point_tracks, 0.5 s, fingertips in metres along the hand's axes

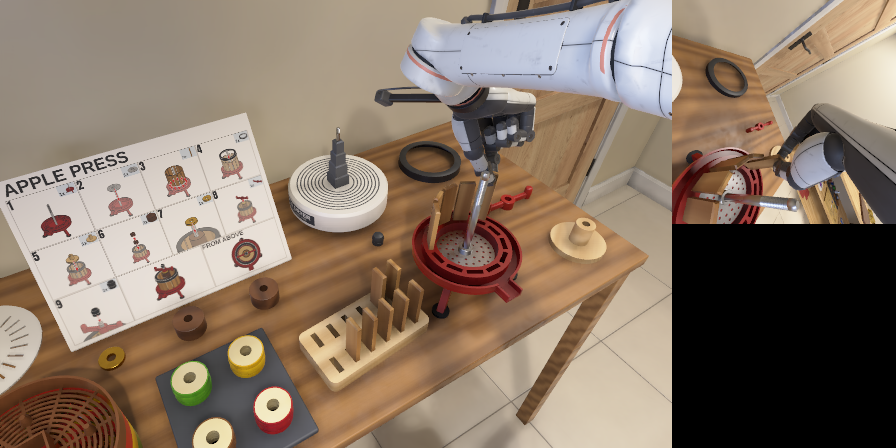R 272 -93 822, 32 79 52, 54 -60 59, 0, tips 21 54 176, 23 77 178, 9 64 90, -14 60 80, -31 60 72. Base. Camera 711, 0 -72 -69
0: (478.7, 107.6, 0.760)
1: (487.8, 173.4, 0.817)
2: (491.8, 167.3, 0.828)
3 thumb: (0.021, 0.054, 0.176)
4 index: (0.023, 0.077, 0.178)
5 middle: (0.009, 0.064, 0.090)
6 ring: (-0.014, 0.060, 0.080)
7 little: (-0.031, 0.060, 0.072)
base: (0.000, 0.000, 0.000)

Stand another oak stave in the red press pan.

0: (478.3, 110.3, 0.763)
1: (487.8, 175.2, 0.820)
2: (491.6, 169.0, 0.832)
3 thumb: (0.023, 0.068, 0.170)
4 index: (0.026, 0.062, 0.172)
5 middle: (0.009, 0.063, 0.090)
7 little: (-0.030, 0.059, 0.073)
